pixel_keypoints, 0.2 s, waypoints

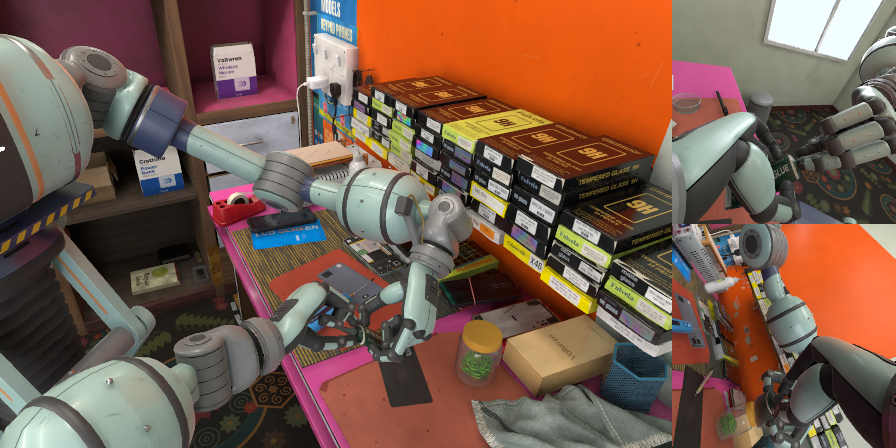R 19 145 668, 76 41 51, 20 -89 41, 3, tips 14 33 124, 16 59 125, 7 44 66, -10 41 59. L 39 166 690, -75 60 27, -23 -63 74, 18, tips 17 -24 107, 17 -68 108, 6 -45 63, -10 -43 55. Camera 671, 0 -85 -53

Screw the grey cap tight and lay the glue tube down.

R442613500511669499514640502t500499500i500500500m500500500r500500500 L594603499525664491529683508t500494498i501508497m500500500r500500500
